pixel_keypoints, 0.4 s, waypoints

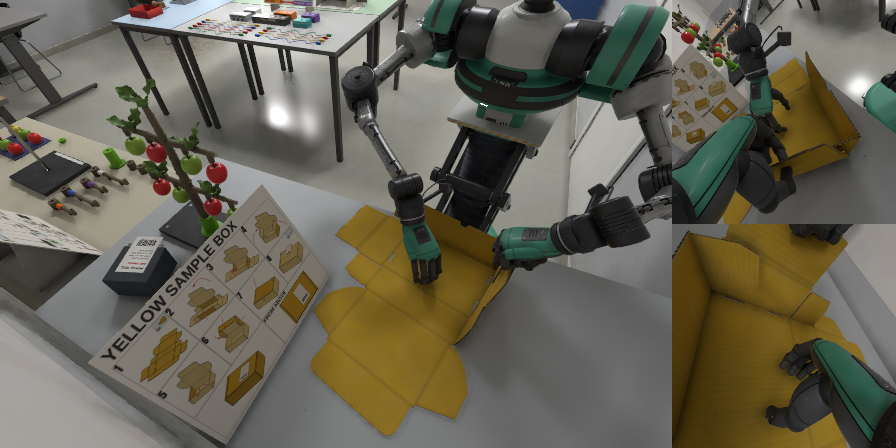R 224 109 817, 5 66 75, 36 69 -63, 54, tips 15 13 124, 22 82 125, 4 81 125, -12 81 121, -28 83 109. L 368 85 674, 10 67 73, 86 32 -40, 0, tips 17 -32 110, 20 -46 105, 7 -45 64, -10 -45 62, -22 -42 51. Base. Camera 1497, -6 -66 -75

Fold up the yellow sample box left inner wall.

R591523518578552510590578523t502503500i500498500m500500501 L688502500673560501663555500t502485491i502509493m500500499r500500498l500500500 B500500500
